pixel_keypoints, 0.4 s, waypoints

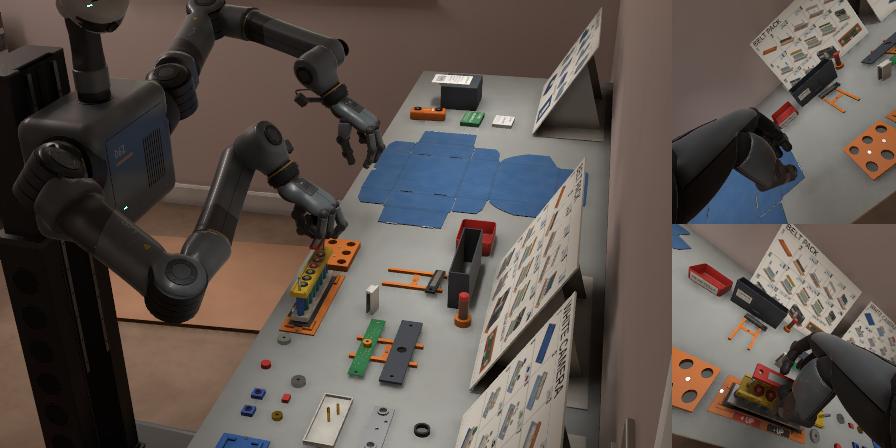R -30 30 1700, 4 88 47, 90 17 -39, 6, tips 17 30 108, 25 60 109, 6 45 63, -13 42 57. L 52 -141 1914, 3 88 47, -93 -14 34, 20, tips 17 -28 124, 25 -65 125, 6 -65 125, -13 -40 67. Base. Camera 1789, -3 -88 -47

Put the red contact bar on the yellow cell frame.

R478444502476526502486528503t501509496i500493496m500500500r500499501 L521325500513401501533404499t500500500i500500500m500499500r500500500 B500500500
